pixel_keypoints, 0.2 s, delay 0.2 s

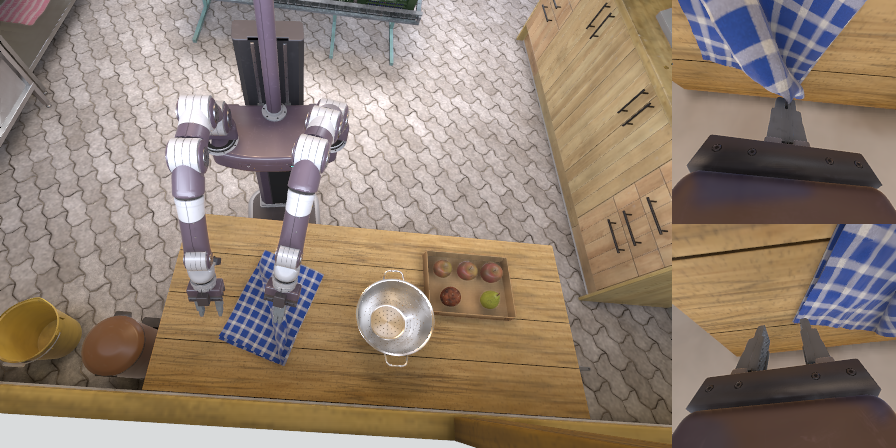R -385 268 1092, -6 78 62, 100 1 9, 45. L -170 277 1047, -20 86 47, 97 24 -1, 2. Camera 1208, 9 -43 -90

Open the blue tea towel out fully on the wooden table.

R384613506380652502401648504 L456587491455634495449633495
